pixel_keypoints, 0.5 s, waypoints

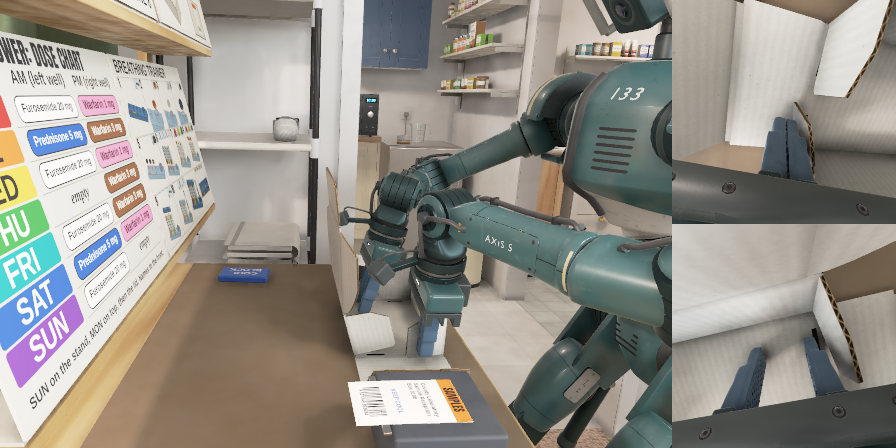R 50 140 933, -29 93 21, -8 -24 97, 40. L 129 176 743, -6 91 41, -7 -41 91, 0. Base. Camera 387, 3 -97 -24

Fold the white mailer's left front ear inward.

R545531507528633504524613510 L573561553572649562576665559 B500500500
